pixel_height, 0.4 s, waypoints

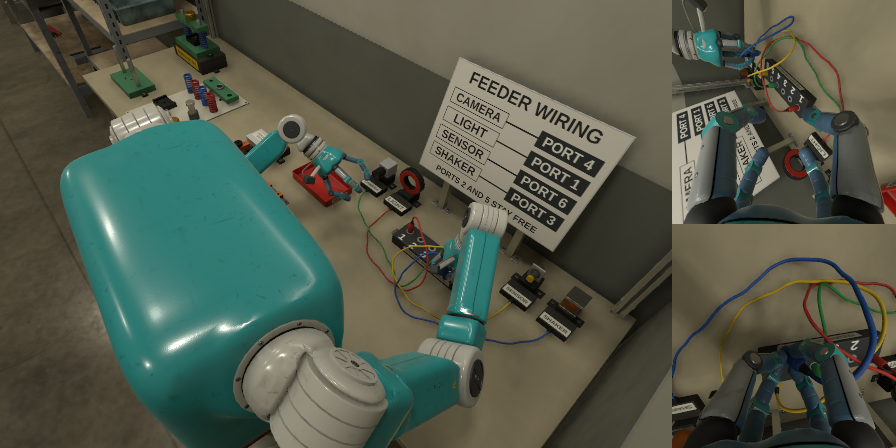R 271 796 550, -8 99 13, 19 -11 98, 7, tips 0 -5 122, 17 0 122, 0 16 122, -5 0 123. L 56 716 760, 74 58 -35, -67 58 -45, 56, tips 0 35 123, 34 0 123, 0 -34 123, -34 0 123. Base. Camera 902, 0 75 66, 100 -1 0

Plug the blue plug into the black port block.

R435263110537558514493t500519486i472500481m500473482r530500474 L355186187500500500499t500501500i500500500m500500500r500500500
